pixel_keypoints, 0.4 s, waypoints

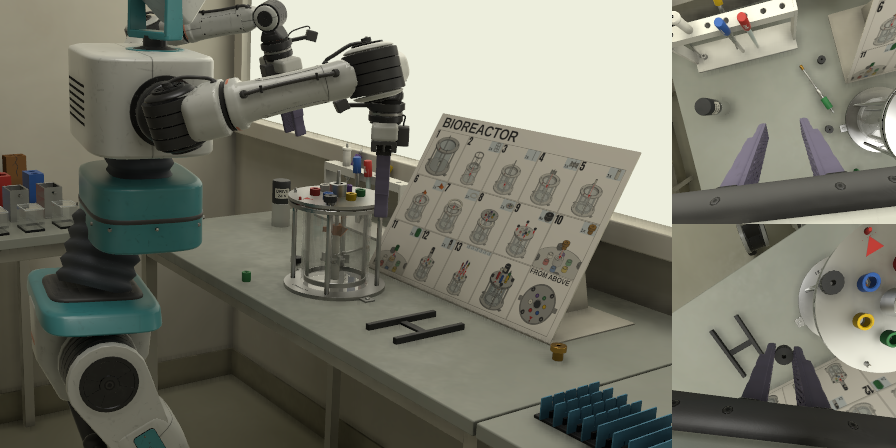R 85 -29 1835, -4 97 24, 7 -23 97, 25. L -94 -217 2211, 19 92 35, 47 23 -85, 47. Base. Camera 607, 4 -97 -24

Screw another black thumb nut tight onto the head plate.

R553341527553435535547432520 L447280500464359500451353500 B500500500
